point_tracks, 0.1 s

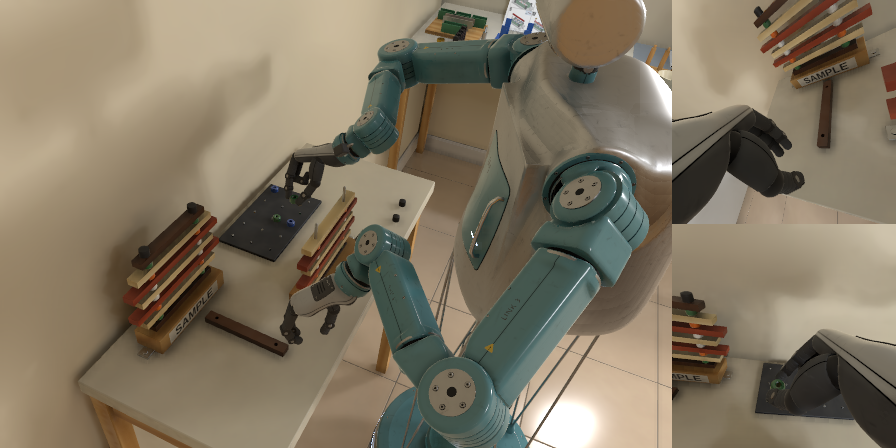R -86 -59 1160, -41 87 27, -72 -49 49, 6, tips 16 30 124, 16 60 126, 7 44 68. L -45 190 992, -7 75 66, 96 -12 24, 34, tips 15 -22 124, 21 -71 125, 4 -71 125. Camera 892, 6 -76 -65
0: (316.5, 142.1, 1.128)
1: (298.0, 197.6, 1.153)
2: (289.3, 191.8, 1.166)
3: (0.016, 0.030, 0.124)
4: (0.016, 0.060, 0.126)
5: (0.007, 0.044, 0.068)
10: (312.8, 284.1, 0.913)
11: (324.4, 327.2, 0.998)
12: (294.9, 332.3, 0.985)
13: (0.015, -0.022, 0.124)
14: (0.021, -0.071, 0.125)
15: (0.004, -0.071, 0.125)

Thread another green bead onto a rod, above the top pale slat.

0: (327.7, 142.5, 1.079)
1: (307.3, 199.9, 1.106)
2: (300.3, 195.3, 1.115)
3: (0.016, 0.033, 0.124)
4: (0.016, 0.056, 0.125)
10: (311.5, 301.6, 0.906)
11: (323.2, 343.5, 0.992)
12: (294.1, 350.6, 0.976)
